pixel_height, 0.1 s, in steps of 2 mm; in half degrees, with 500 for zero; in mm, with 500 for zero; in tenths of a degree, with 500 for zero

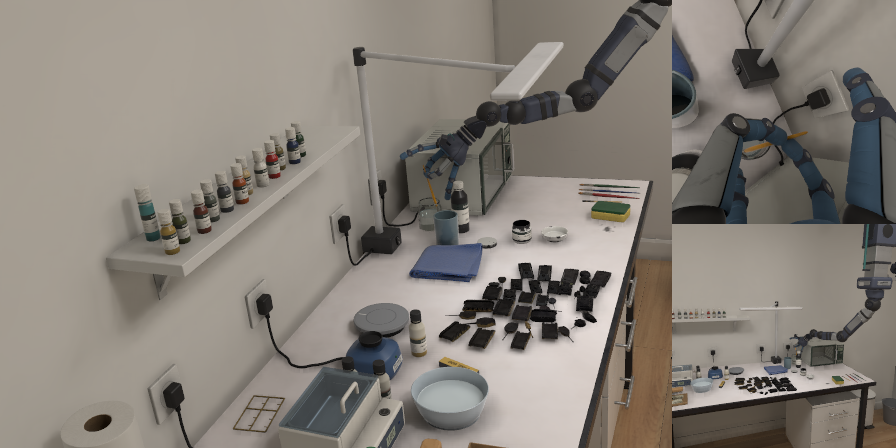R 157 817 2169, -78 63 -7, -8 0 100, 0, tips 0 -7 132, 90 0 145, 0 8 132, -97 0 143. Base. Camera 1731, -5 40 92, 99 13 0

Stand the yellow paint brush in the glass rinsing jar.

R423180450501500494500t500504497i501500500m499493495r496500497
